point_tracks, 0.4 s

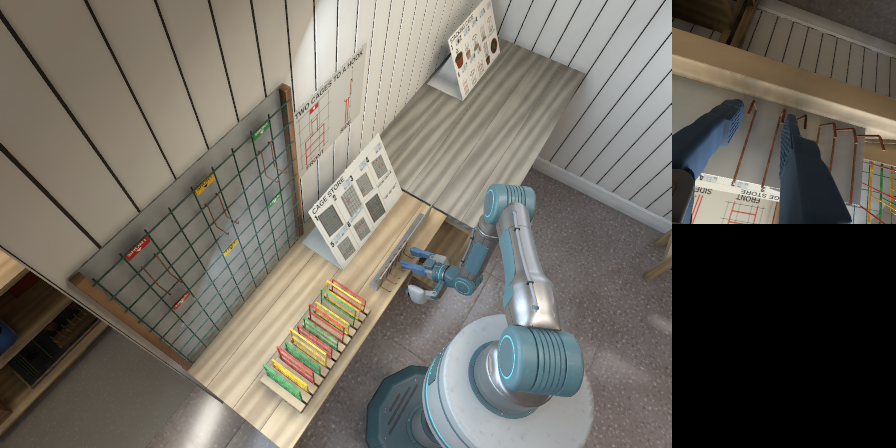R 250 143 1576, -71 -16 69, -57 70 -43, 50. Base. Camera 1467, 2 -50 -87
0: (432.7, 270.2, 1.493)
1: (408.9, 255.4, 1.591)
2: (399.2, 269.6, 1.561)
base: (0.000, 0.000, 0.000)

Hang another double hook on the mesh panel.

0: (429.7, 269.8, 1.510)
1: (403.6, 259.2, 1.599)
2: (399.5, 265.2, 1.586)
